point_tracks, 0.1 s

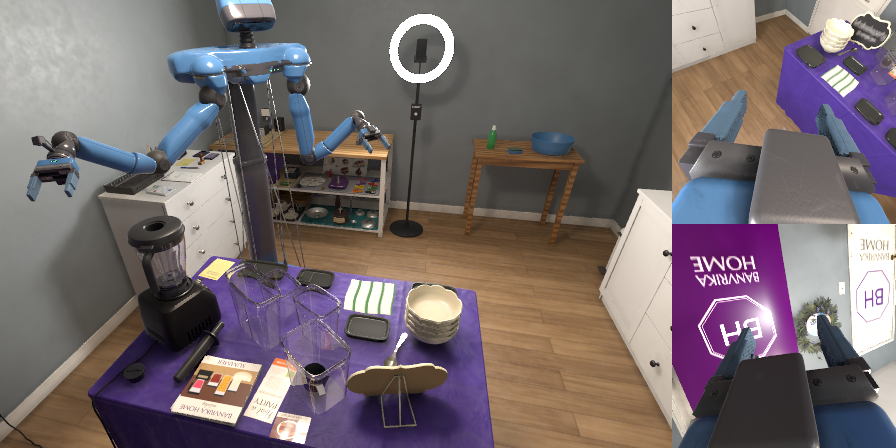R -815 -88 1070, 23 77 -59, 97 -14 20, 84. L 212 -373 1844, 46 78 -42, -86 27 -43, 94. Base. Camera 1017, -2 -87 -50
0: (58.2, 163.7, 1.141)
1: (29.0, 194.4, 1.060)
2: (69.6, 190.0, 1.081)
10: (366.0, 130.5, 1.894)
11: (368.6, 149.3, 1.819)
12: (387.3, 145.0, 1.868)
base: (0.000, 0.000, 0.000)

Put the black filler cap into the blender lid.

0: (58.2, 164.0, 1.141)
1: (29.0, 194.8, 1.060)
2: (69.6, 190.4, 1.080)
10: (366.1, 130.6, 1.893)
11: (368.7, 149.4, 1.819)
12: (387.4, 145.1, 1.868)
base: (-0.029, -0.033, 0.067)
